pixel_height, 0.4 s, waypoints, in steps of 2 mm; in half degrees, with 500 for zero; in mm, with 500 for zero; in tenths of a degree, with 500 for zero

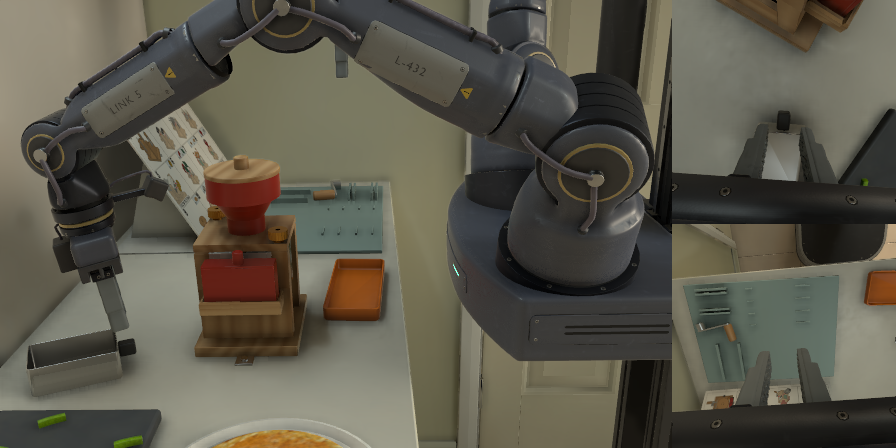R 5 164 1253, 0 100 0, -4 0 -100, 25. L -289 391 770, 12 99 4, 36 -1 -93, 30. Base. Camera 1304, -1 34 94, 100 4 0

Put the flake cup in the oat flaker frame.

R341069570 L127339437501500500500 B500500500
